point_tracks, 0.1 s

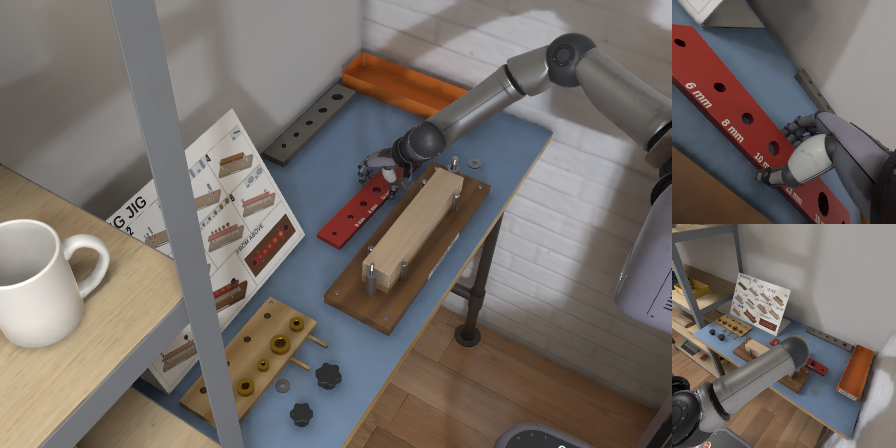R 89 -77 1556, -1 67 74, -82 -42 38, 51, tips 14 6 105, 17 70 105, 3 70 105, -10 70 102. Base. Camera 1113, 0 -67 -74
0: (379.9, 144.2, 1.467)
1: (391.3, 193.5, 1.542)
2: (362.9, 179.9, 1.569)
3: (0.014, 0.006, 0.105)
4: (0.017, 0.070, 0.105)
5: (0.003, 0.070, 0.105)
6: (-0.010, 0.070, 0.102)
base: (0.000, 0.000, 0.000)

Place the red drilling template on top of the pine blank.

0: (383.0, 134.9, 1.435)
1: (391.5, 184.3, 1.514)
2: (368.3, 173.4, 1.535)
3: (0.014, 0.032, 0.101)
4: (0.017, 0.055, 0.103)
5: (0.004, 0.061, 0.104)
6: (-0.011, 0.067, 0.101)
